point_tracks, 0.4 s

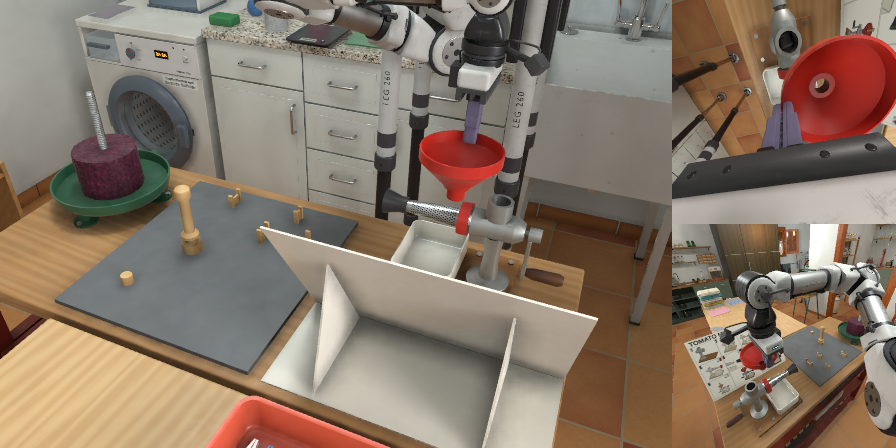R 219 -145 956, -2 84 54, -40 49 -78, 1. Base. Camera 1558, -1 -81 -58
0: (481.6, 60.2, 0.891)
1: (471.4, 131.1, 0.964)
2: (468.5, 135.8, 0.948)
base: (0.000, 0.000, 0.000)

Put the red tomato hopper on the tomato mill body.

0: (529.2, 58.3, 0.888)
1: (516.6, 128.1, 0.964)
2: (514.2, 133.1, 0.949)
